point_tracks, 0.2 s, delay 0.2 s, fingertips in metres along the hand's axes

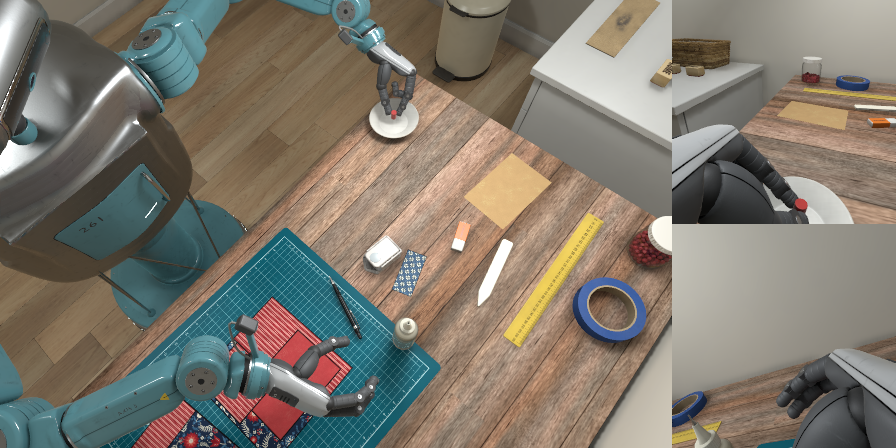R 30 212 687, 77 -28 57, 55 74 -38, 56, tips 15 11 124, 21 83 125, 4 82 125. L 128 -250 984, -2 91 41, -99 -8 11, 0, tips 16 -35 124, 16 -56 126, 6 -44 69. Camera 1593, -8 -41 -91
0: (289.1, 402.6, 0.619)
1: (340.7, 341.2, 0.702)
2: (369.3, 384.4, 0.673)
3 thumb: (0.015, 0.011, 0.124)
4 index: (0.021, 0.083, 0.125)
5 middle: (0.004, 0.082, 0.125)
10: (398.2, 49.1, 0.935)
11: (389.2, 107.9, 0.985)
12: (398.4, 108.3, 0.983)
13 thumb: (0.016, -0.035, 0.124)
14 index: (0.016, -0.056, 0.126)
15 middle: (0.006, -0.044, 0.069)

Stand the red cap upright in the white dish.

0: (288.4, 402.1, 0.618)
1: (340.2, 340.5, 0.701)
2: (369.0, 384.0, 0.671)
10: (397.7, 52.6, 0.965)
11: (388.8, 110.3, 0.995)
12: (398.0, 110.7, 0.993)
13 thumb: (0.016, -0.039, 0.123)
14 index: (0.017, -0.052, 0.125)
